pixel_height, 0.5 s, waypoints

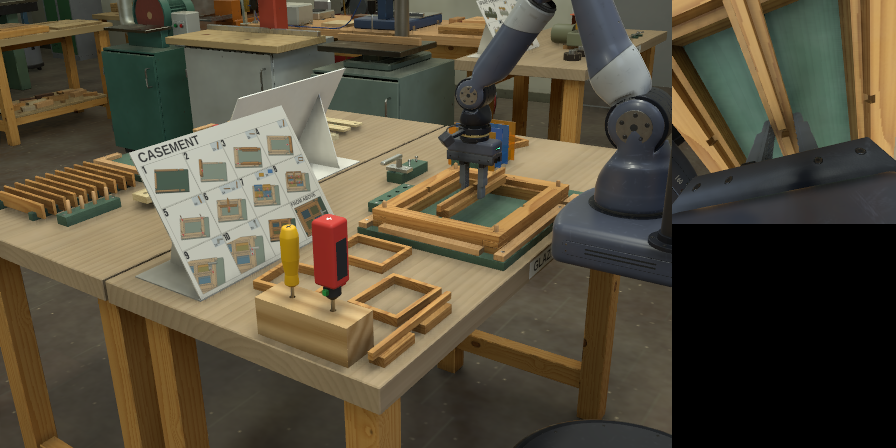R 282 572 1576, 0 100 -1, -79 0 61, 29. Base. Camera 642, -2 38 93, 100 4 0

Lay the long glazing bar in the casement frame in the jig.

R473190070500500500471 B500500500
